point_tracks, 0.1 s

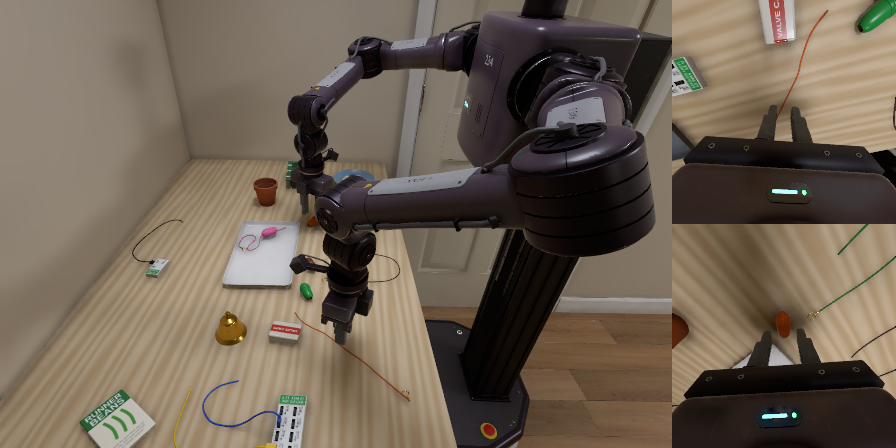R -68 -33 1032, -3 82 57, 82 34 -45, 36. L 14 203 692, -3 82 57, 37 -52 77, 20. Base. Camera 1404, 3 -83 -56
0: (310.3, 172.8, 0.964)
1: (303.0, 208.0, 1.045)
2: (318.7, 214.5, 1.020)
10: (345.8, 284.7, 0.623)
11: (346.3, 323.3, 0.707)
12: (338.8, 339.0, 0.676)
base: (0.000, 0.000, 0.000)

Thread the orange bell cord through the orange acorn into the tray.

0: (310.3, 172.7, 0.964)
1: (302.9, 208.0, 1.045)
2: (318.6, 214.4, 1.020)
10: (346.2, 285.6, 0.623)
11: (347.2, 324.6, 0.706)
12: (339.1, 340.0, 0.675)
